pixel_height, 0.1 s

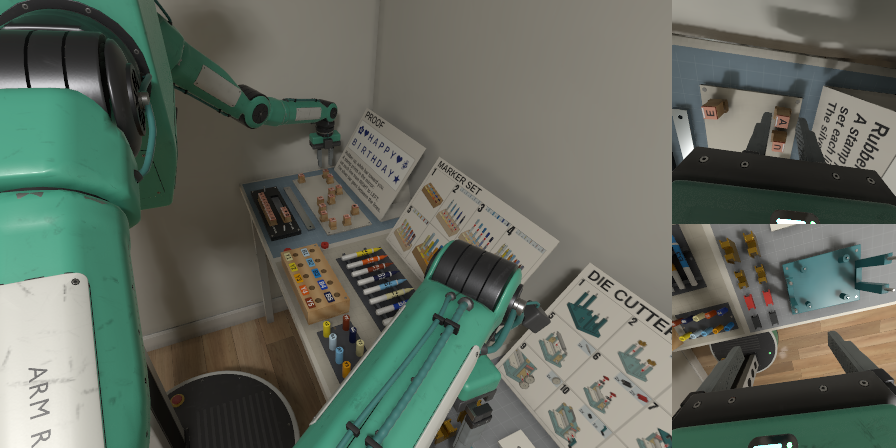R 136 473 264, 0 100 0, 34 0 -94, 110. L -36 679 1337, 0 100 1, 94 0 35, 32. Base. Camera 740, 1 59 81, 100 -1 0

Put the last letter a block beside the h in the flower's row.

R435395267 L325163056500500500500 B500500500
